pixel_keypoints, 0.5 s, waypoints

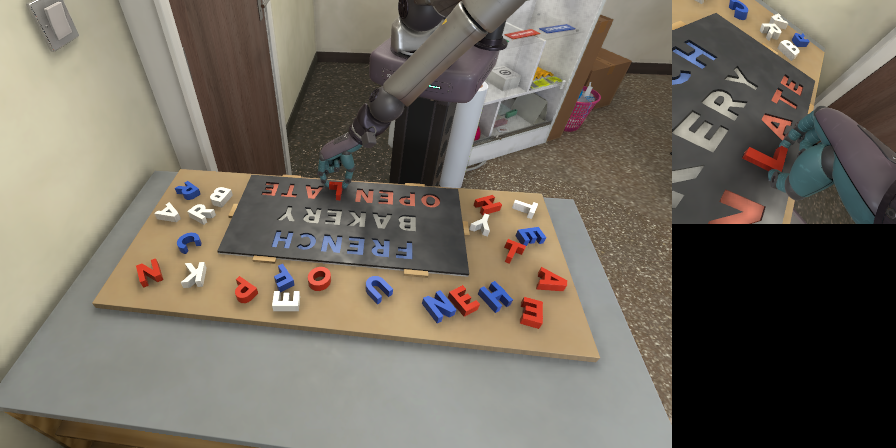R -2 -103 996, 1 78 63, -99 -9 13, 17, tips 15 24 124, 15 67 125, 6 45 63, -10 43 56, -22 41 51. Base. Camera 682, -2 -70 -71

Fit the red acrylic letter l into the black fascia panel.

R498372503503438504494436502t501513497i501489497r500500500l501500501
